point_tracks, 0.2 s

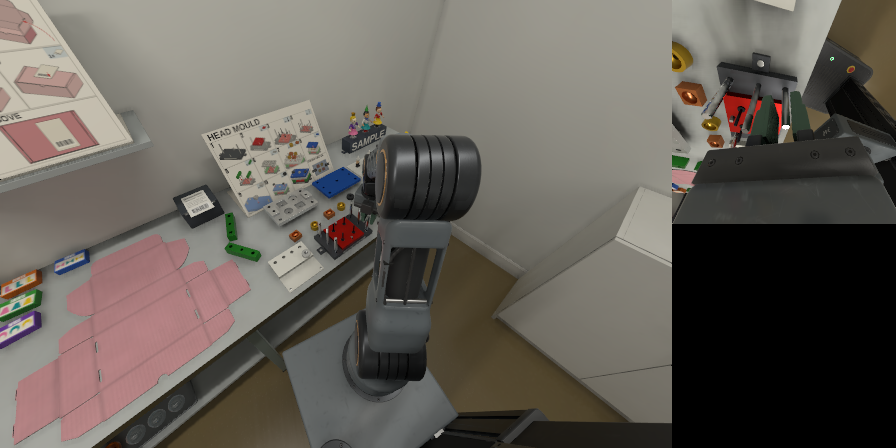R 108 -23 729, 0 66 75, 89 35 -30, 17. Base. Head -27 49. Camera 611, 0 -65 -76
0: (372.9, 187.1, 0.639)
1: (362.9, 213.9, 0.735)
2: (373.5, 217.7, 0.724)
base: (0.000, 0.000, 0.000)
head: (-0.468, 0.858)

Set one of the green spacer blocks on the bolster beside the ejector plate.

0: (373.0, 183.7, 0.630)
1: (362.9, 211.3, 0.726)
2: (373.7, 215.1, 0.714)
